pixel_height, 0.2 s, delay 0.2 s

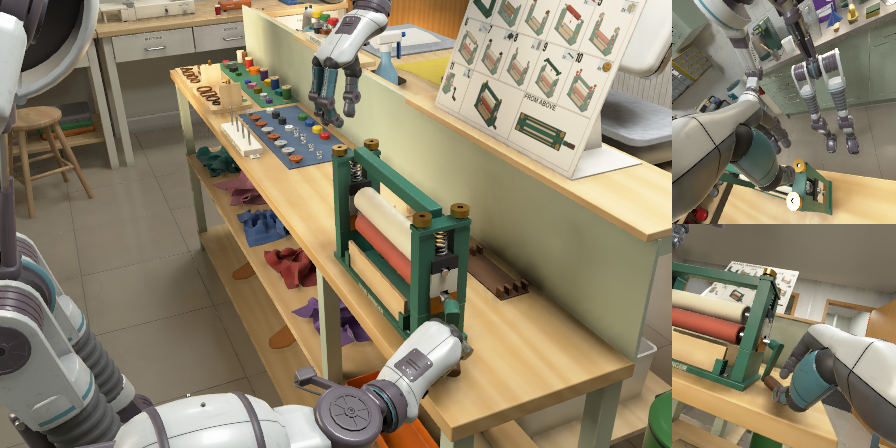R 138 639 776, 42 64 64, 65 -71 29, 7, tips 23 37 153, 24 74 155, 9 56 78. L -7 378 1132, 0 100 0, 57 0 82, 32, tips 22 -32 153, 34 -84 155, 9 -84 155. Base. Camera 672, -2 47 88, 100 4 0

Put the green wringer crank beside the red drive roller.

R462356033500500500511t499493500i499509500m500499507 L340110295500500500501t500500500i500500500m500500500 B500500500
